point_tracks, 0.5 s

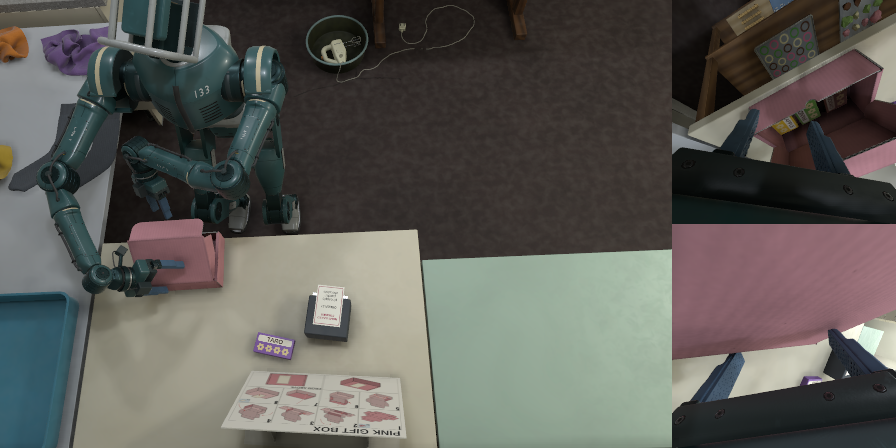R -473 155 1486, 68 6 73, 56 -68 -47, 104. L -522 -40 1541, 12 78 61, 75 34 -57, 60. Base. Camera 1512, -5 -37 -93
0: (129.9, 277.6, 1.398)
1: (161.8, 290.1, 1.515)
2: (179.4, 262.9, 1.456)
10: (146.4, 175.9, 1.468)
11: (167.6, 213.9, 1.519)
12: (152.7, 205.4, 1.564)
base: (0.000, 0.000, 0.000)

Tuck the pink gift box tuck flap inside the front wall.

0: (130.0, 277.7, 1.399)
1: (161.9, 290.1, 1.516)
2: (179.5, 262.9, 1.458)
10: (148.7, 176.4, 1.444)
11: (173.9, 211.5, 1.508)
12: (151.5, 208.3, 1.533)
